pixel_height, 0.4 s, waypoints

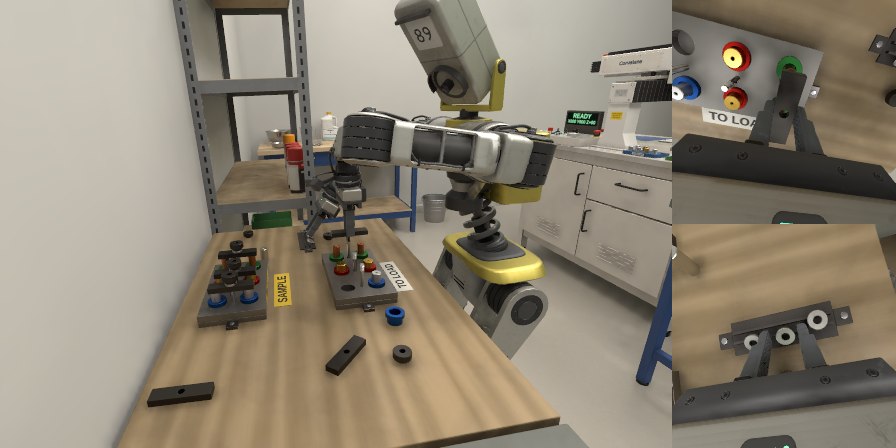R -100 406 1095, -57 82 -9, -16 0 99, 34. L 21 332 887, 0 100 0, -16 0 99, 26. Base. Camera 440, -1 33 94, 100 4 0

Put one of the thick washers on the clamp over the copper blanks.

R310230031500500500500 L348229108501498500490 B500500500
